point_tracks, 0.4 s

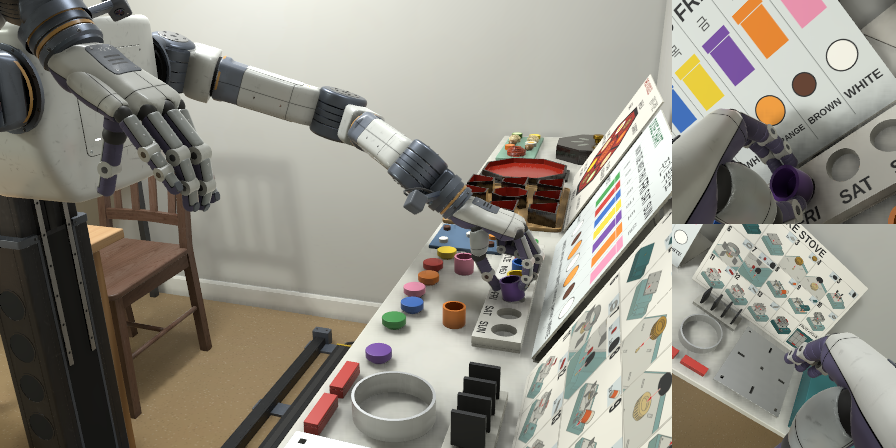R -172 -34 599, 5 94 33, 92 8 -38, 96, tips 15 -12 123, 21 106 124, 4 106 125, -13 107 122, -28 104 102. L 265 87 959, 27 94 23, -88 14 44, 26, tips 15 -26 124, 23 -66 125, 6 -68 125, -10 -42 56, -22 -42 51. Base. Camera 459, -5 -94 -33
0: (134.4, 57.5, 0.559)
1: (106.1, 183.5, 0.621)
2: (205.3, 191.2, 0.577)
3: (0.015, -0.012, 0.123)
4: (0.021, 0.106, 0.124)
5: (0.004, 0.106, 0.125)
6: (-0.013, 0.107, 0.122)
7: (-0.028, 0.104, 0.102)
10: (492.2, 206.0, 0.931)
11: (493.8, 281.7, 0.969)
12: (524.1, 278.6, 0.948)
13: (0.015, -0.026, 0.124)
14: (0.023, -0.066, 0.125)
15: (0.006, -0.068, 0.125)
16: (-0.010, -0.042, 0.056)
17: (-0.022, -0.042, 0.051)
base: (0.000, 0.000, 0.000)

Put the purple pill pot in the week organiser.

0: (134.7, 57.3, 0.559)
1: (106.3, 183.3, 0.621)
2: (205.6, 191.0, 0.577)
10: (505.2, 209.1, 0.925)
11: (500.0, 283.7, 0.966)
12: (520.9, 284.2, 0.954)
13: (0.016, -0.043, 0.119)
14: (0.022, -0.059, 0.123)
15: (0.006, -0.060, 0.123)
16: (-0.011, -0.042, 0.056)
17: (-0.021, -0.042, 0.051)
